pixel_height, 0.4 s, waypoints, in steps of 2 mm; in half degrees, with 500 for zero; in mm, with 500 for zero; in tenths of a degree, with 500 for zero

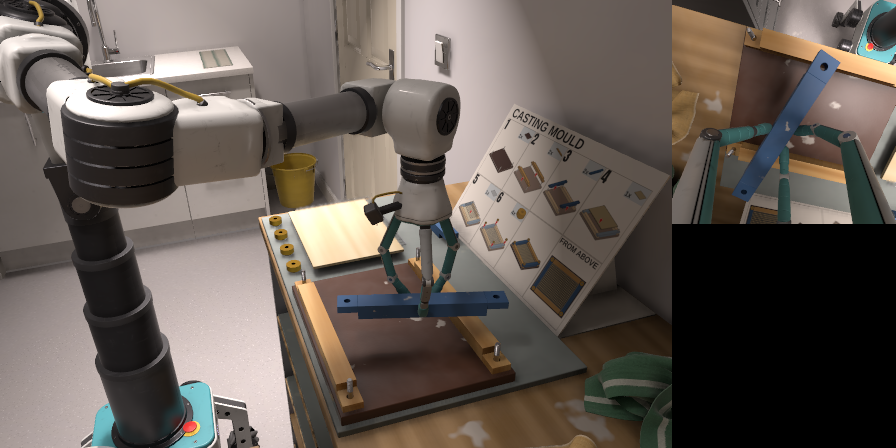R 100 500 692, 0 100 0, 0 0 100, 33, tips 0 -27 199, 17 12 199, -18 11 199. Base. Camera 1459, -3 47 88, 100 6 0

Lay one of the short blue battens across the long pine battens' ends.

R423343473500469500485t500509498i499493499m500494499 B500500500
